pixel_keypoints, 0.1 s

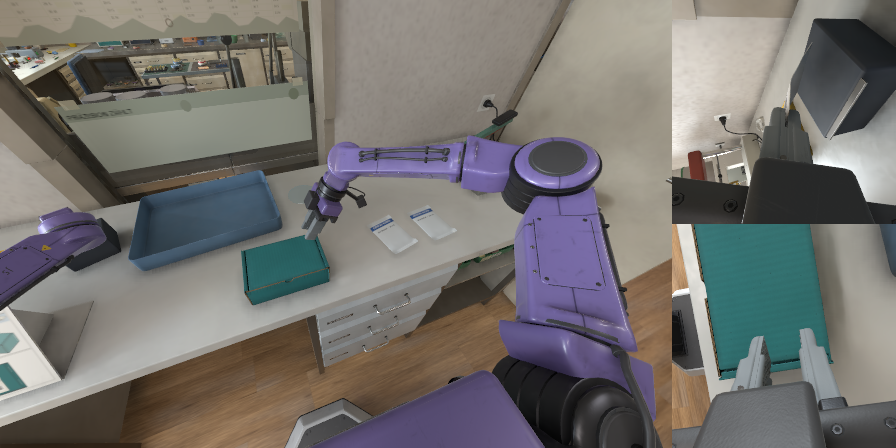R -71 17 613, -44 72 53, -33 -68 65, 28. L -694 7 591, -79 -6 61, 27 86 43, 0. Base. Camera 597, 0 -69 -73

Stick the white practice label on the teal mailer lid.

R492455500 L243506499240504496236498502
